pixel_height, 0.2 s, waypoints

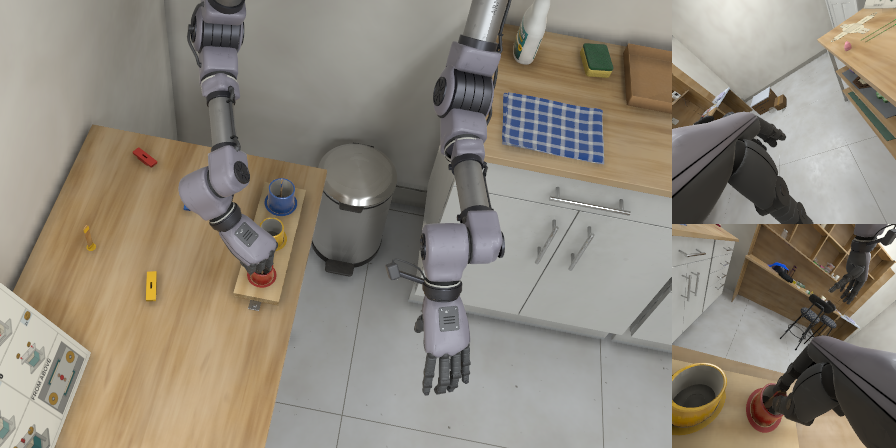R -17 1384 876, 11 99 1, 84 -9 -53, 0, tips 14 36 124, 21 50 126, 5 45 63, -12 43 56, -28 40 51. L 280 1250 612, 0 100 0, -15 0 99, 96, tips 15 12 123, 26 -105 124, 5 -106 125, -16 -106 122, -40 -102 103. Base. Camera 1452, 8 81 58, 100 -10 0

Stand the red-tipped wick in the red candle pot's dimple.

R262261071500498500513t502490500i502517500m500499506r500499505l500498504 L425357202
